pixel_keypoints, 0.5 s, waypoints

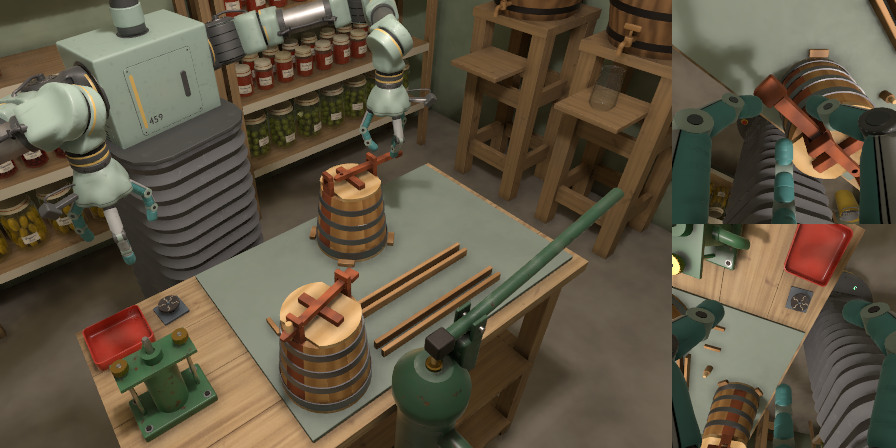R -373 18 877, 4 76 65, -45 -57 69, 109, tips 0 -63 147, 54 31 147, -55 31 147. L 120 -182 1164, 5 79 61, 36 56 -75, 44, tips 0 30 147, 26 -15 147, -26 -15 146. Base. Camera 856, -4 -76 -65

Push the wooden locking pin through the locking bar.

R264431500294549498282483502t500500500i500500500m500500500 L558307500559390501553367506t500501500i500500500m500500500 B500500500
